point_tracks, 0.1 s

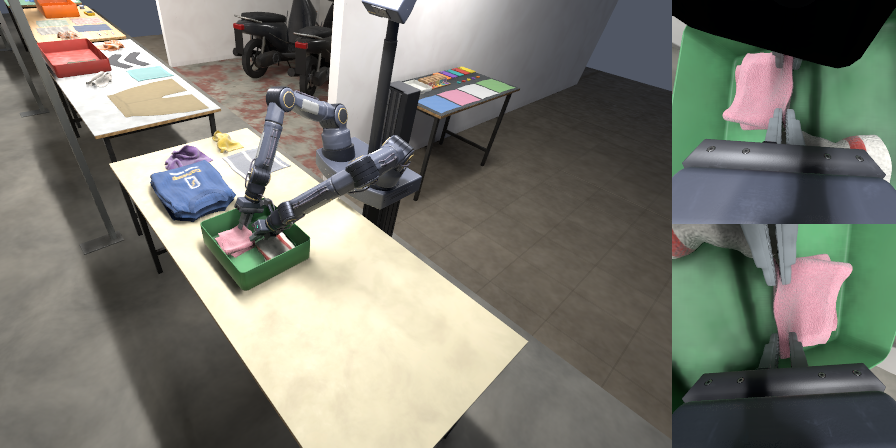R -381 9 1507, -37 88 30, -64 -1 -76, 14. L -326 56 1459, -69 43 58, 65 2 76, 6. Base. Camera 1045, 8 -76 -64
0: (251.0, 198.9, 1.472)
1: (245.6, 225.3, 1.520)
2: (238.7, 225.2, 1.494)
10: (270.7, 224.0, 1.390)
11: (255.6, 237.1, 1.469)
12: (250.2, 237.2, 1.450)
base: (0.000, 0.000, 0.000)

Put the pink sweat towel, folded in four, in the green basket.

0: (250.1, 198.8, 1.467)
1: (245.5, 225.3, 1.519)
2: (236.7, 225.2, 1.486)
10: (269.6, 224.0, 1.387)
11: (256.5, 237.0, 1.474)
12: (247.0, 237.2, 1.439)
